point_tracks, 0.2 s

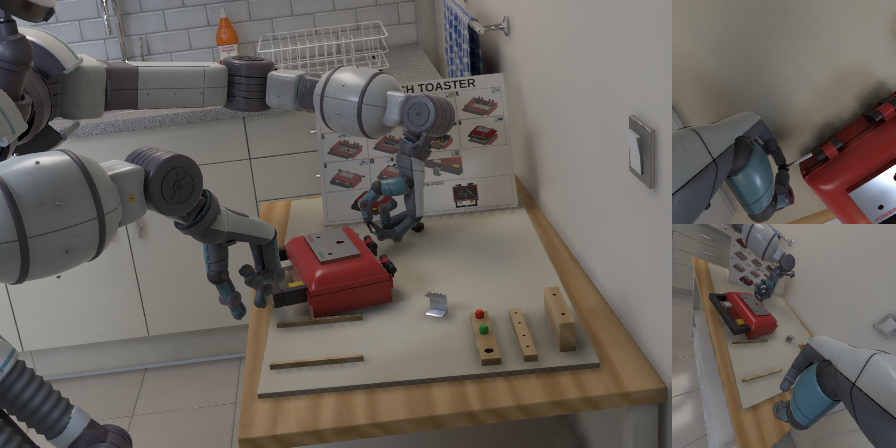R -124 111 1378, 11 93 35, 75 -31 59, 7, tips 22 39 153, 24 78 155, 8 54 93. L 61 4 1918, -84 55 5, -52 -76 -38, 1, tips 24 -42 133, 27 -70 135, 9 -56 78. Base. Camera 754, -11 -93 -35
0: (236.1, 222.4, 1.336)
1: (241.0, 303.5, 1.371)
2: (255.8, 296.8, 1.386)
3: (0.022, 0.039, 0.153)
4: (0.024, 0.078, 0.155)
5: (0.008, 0.054, 0.093)
10: (416.1, 192.1, 1.912)
11: (363.0, 221.2, 1.914)
12: (368.3, 229.1, 1.922)
13: (0.024, -0.042, 0.133)
14: (0.027, -0.070, 0.135)
15: (0.009, -0.056, 0.078)
base: (0.000, 0.000, 0.000)

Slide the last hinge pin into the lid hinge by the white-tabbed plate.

0: (236.0, 222.3, 1.336)
1: (240.8, 303.4, 1.370)
2: (255.8, 296.7, 1.386)
4: (0.023, 0.078, 0.155)
5: (0.008, 0.054, 0.092)
10: (410.6, 192.7, 1.926)
11: (358.0, 221.5, 1.920)
12: (362.7, 229.0, 1.929)
13: (0.024, -0.046, 0.131)
14: (0.027, -0.066, 0.133)
